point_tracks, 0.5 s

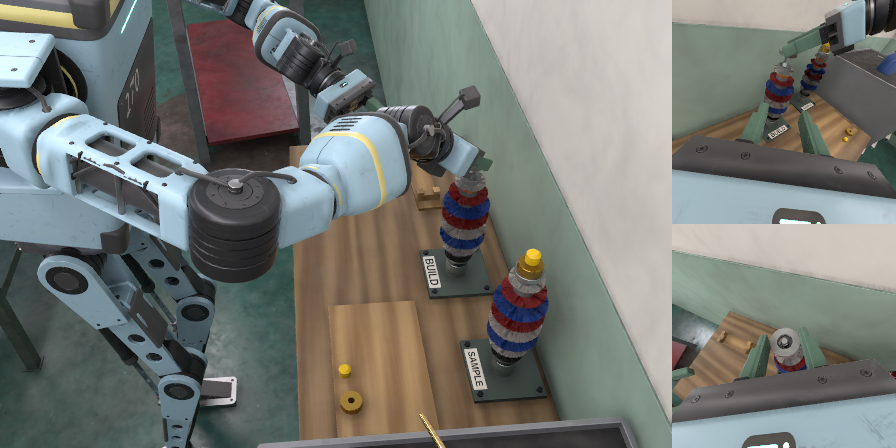R 221 -110 1076, 62 9 78, 63 54 -56, 41. L 86 -166 1180, 72 65 -23, -65 53 -54, 43. Base. Camera 971, -2 -71 -70
0: (434.4, 141.9, 0.983)
1: (458.0, 146.3, 1.093)
2: (486.1, 164.4, 1.059)
10: (334.2, 88.8, 1.208)
11: (372.3, 137.7, 1.163)
12: (393.9, 121.6, 1.197)
base: (0.000, 0.000, 0.000)

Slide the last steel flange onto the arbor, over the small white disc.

0: (432.4, 156.9, 1.002)
1: (452.6, 157.6, 1.117)
2: (487.0, 180.2, 1.074)
10: (334.2, 88.8, 1.208)
11: (372.3, 137.7, 1.163)
12: (393.9, 121.6, 1.196)
